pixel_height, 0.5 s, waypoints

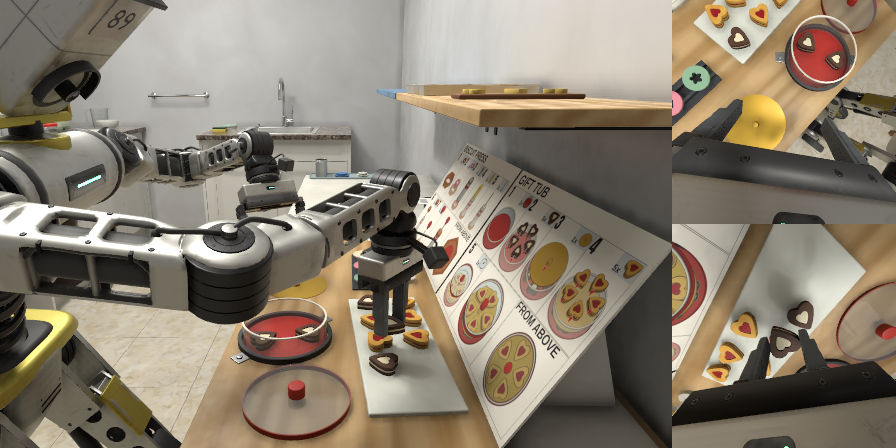R 83 356 642, 0 100 0, -63 0 -78, 40. L -116 305 880, 26 87 -43, -86 0 -51, 110. Base. Camera 424, 0 29 96, 100 0 0

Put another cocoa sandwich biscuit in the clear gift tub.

R283301065500522501498 L278240119 B500500500
